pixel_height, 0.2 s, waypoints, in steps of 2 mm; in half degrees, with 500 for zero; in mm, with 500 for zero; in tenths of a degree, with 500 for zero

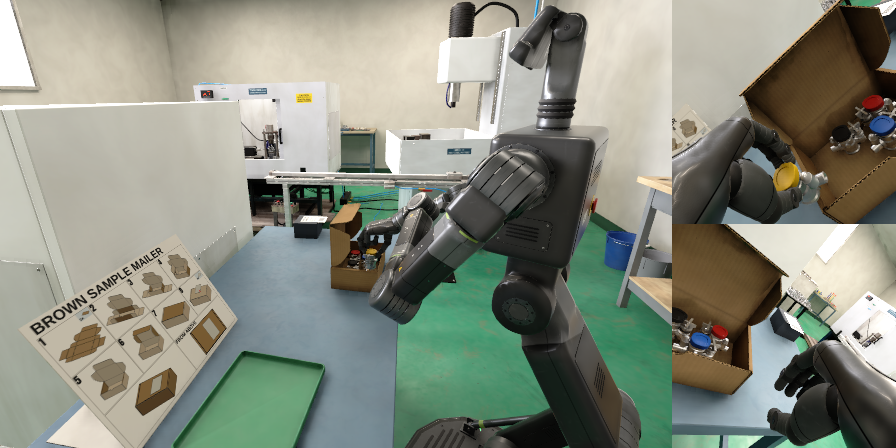R 263 466 1201, -29 94 20, -78 -35 53, 21, tips 15 29 124, 21 64 125, 4 65 126, -13 66 121, -28 67 109. L 103 460 998, -24 97 10, 89 26 -38, 23, tips 15 -26 124, 24 -63 125, 7 -66 125, -10 -42 56, -22 -42 51. Base. Camera 1409, -1 34 94, 100 2 0

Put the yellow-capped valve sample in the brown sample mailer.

R409228471500500500501t500500500i501500500m500499499l500500500 L371243475501495499485t502470489i498513496m499517493r500500500l501501501 B500500500
